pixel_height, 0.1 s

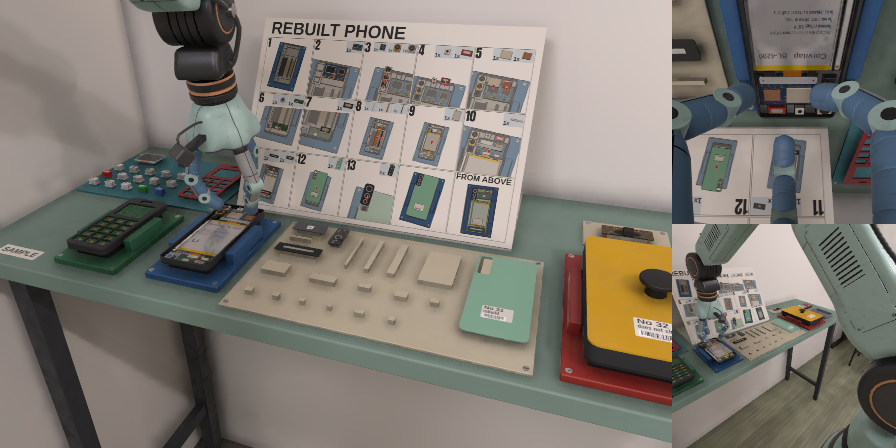R -145 339 706, 7 99 13, -62 -6 78, 44, tips 0 -31 147, 26 15 147, -25 15 147. Camera 397, -1 48 88, 100 2 0

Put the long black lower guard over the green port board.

R252194065505499498525t500489500i511507500m488507500
